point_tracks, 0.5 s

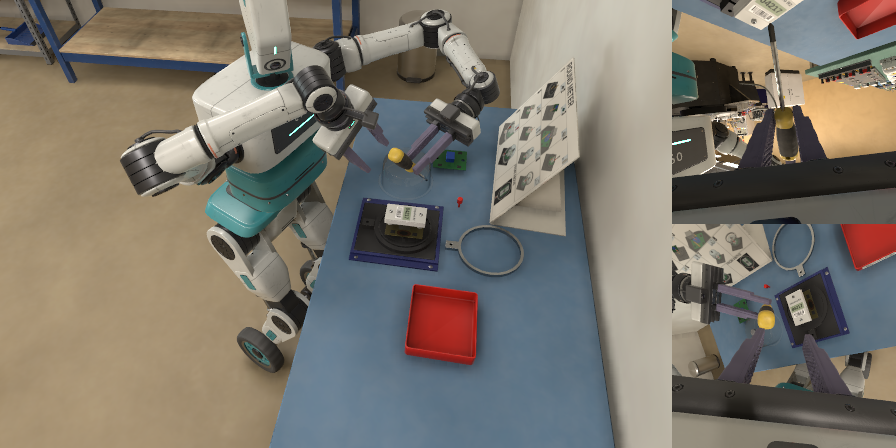R 77 -147 1090, 43 30 85, -56 83 -1, 56. L 176 -138 1207, -68 72 -12, 66 54 -51, 26. Base. Camera 1057, -5 -66 -75
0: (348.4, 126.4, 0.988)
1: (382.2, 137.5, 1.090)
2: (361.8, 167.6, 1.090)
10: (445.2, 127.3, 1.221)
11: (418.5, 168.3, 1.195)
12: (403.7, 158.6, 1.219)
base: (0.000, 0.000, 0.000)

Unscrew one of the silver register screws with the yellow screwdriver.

0: (358.6, 123.8, 1.003)
1: (396.1, 131.2, 1.097)
2: (374.9, 161.0, 1.107)
10: (444.9, 128.1, 1.218)
11: (413.3, 165.8, 1.198)
12: (407.0, 161.6, 1.209)
